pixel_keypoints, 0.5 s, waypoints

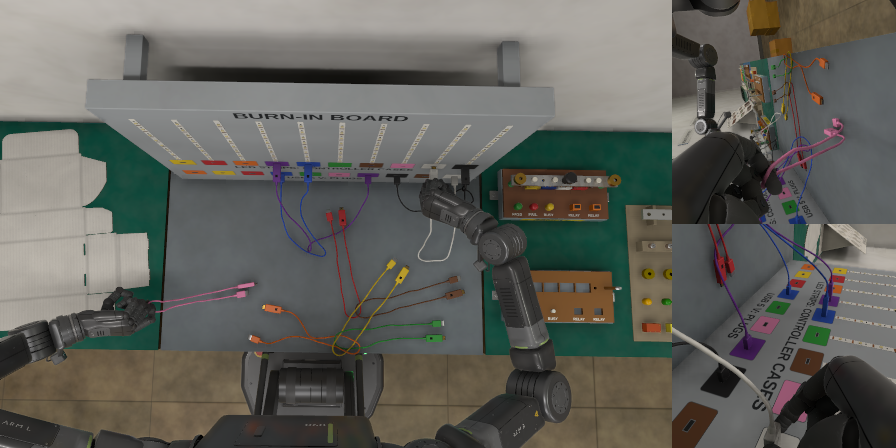R 222 -91 1112, 0 -73 68, -100 2 2, 3, tips 17 34 124, 16 60 125, 7 45 63, -10 43 56, -22 42 51. L -433 158 1098, 35 -65 68, -90 -43 5, 16, tips 17 -25 107, 17 -69 108, 6 -44 74, -10 -40 66, -21 -39 59. Base. Camera 1275, 1 -13 -99

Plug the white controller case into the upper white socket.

R605492500601434500594435500t504531485i506469484m500500500r500499501l500500500 L271669500300600500312608500t500500500i500499500m500500500r500500500l500500500
